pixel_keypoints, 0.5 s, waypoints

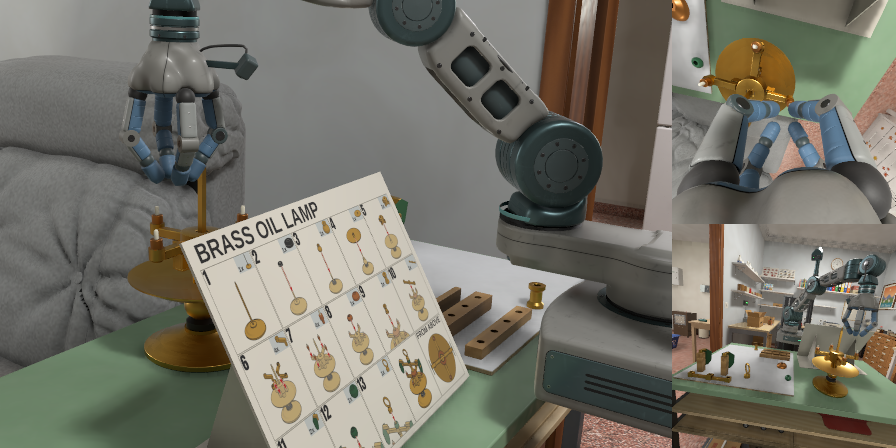R -204 -70 1079, -5 96 26, -89 7 -44, 24, tips 0 -21 157, 21 0 157, 0 22 158, -21 0 157. Base. Camera 498, 4 -96 -26

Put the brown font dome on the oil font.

R432237547446374547413375546t500500499i500500500m500500500r500500500
